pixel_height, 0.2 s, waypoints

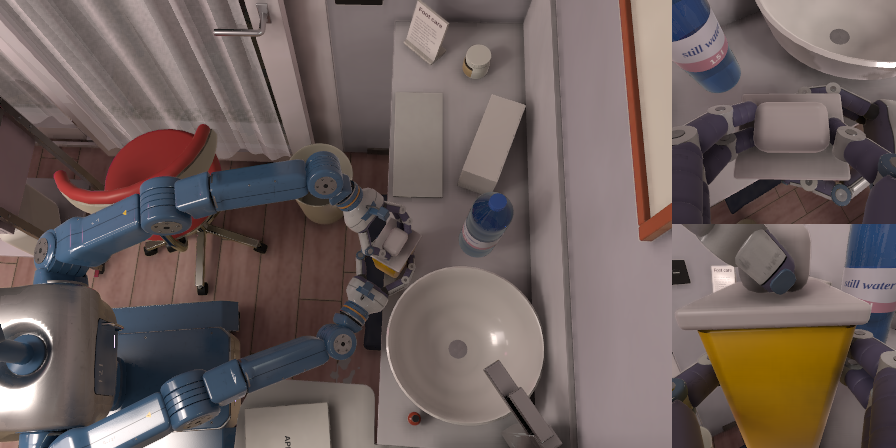R 47 1337 357, 55 4 83, 83 -3 -55, 64, tips 0 -44 145, 12 38 147, -12 36 147. L 48 1268 371, 60 73 -35, -56 6 -83, 51, tips 0 40 145, 12 -28 146, -12 -27 145. Camera 1416, -6 95 30, 100 6 0

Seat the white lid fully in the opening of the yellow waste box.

R395253077500500501485t500531493i500474494m500476494 L395239140499500501485t500469492i500524493m500522494
